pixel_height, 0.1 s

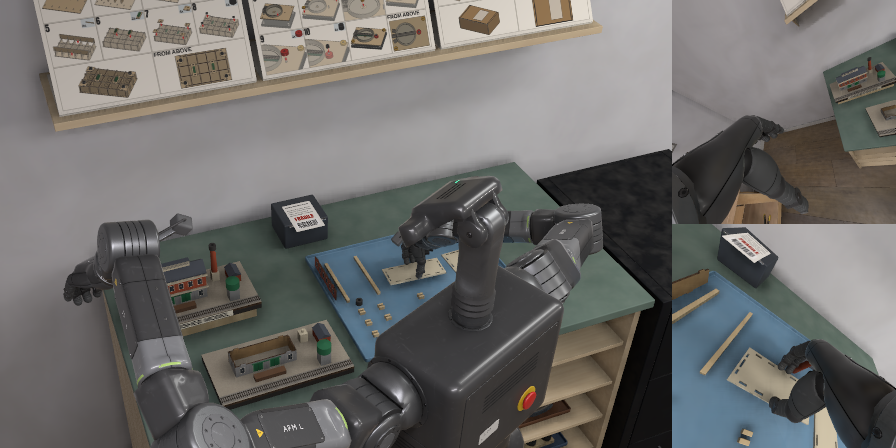R 210 1413 1702, 0 100 0, -30 0 95, 43, tips 14 19 124, 23 76 126, 6 78 126, -10 42 56, -22 42 51. L -334 953 1034, 0 100 0, 71 0 -71, 96, tips 15 12 123, 21 -106 124, 4 -106 125, -13 -107 122, -28 -104 102. Base. Camera 1454, 1 60 80, 100 -1 0

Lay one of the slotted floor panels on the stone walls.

R414262052500500500486t502513498i500495499m500493498r500500500l500500500 L113309501 B500500500
